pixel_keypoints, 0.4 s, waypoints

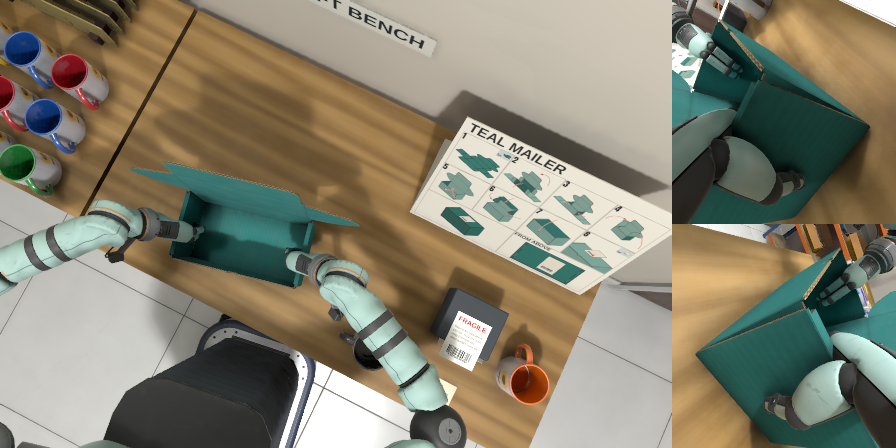R -67 70 1035, 8 -14 99, -97 -25 4, 3, tips 13 32 103, 17 47 104, 5 48 104. L -319 7 1048, 2 -15 99, -97 -23 -2, 3, tips 12 -31 104, 18 -47 104, 5 -47 104. Base. Camera 1090, -1 -11 -99

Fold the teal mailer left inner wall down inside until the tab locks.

R465570499476551499469548499t506533481i499480488m499488493 L333516497353501497359503496t506465479i498521489m500511495 B500500500
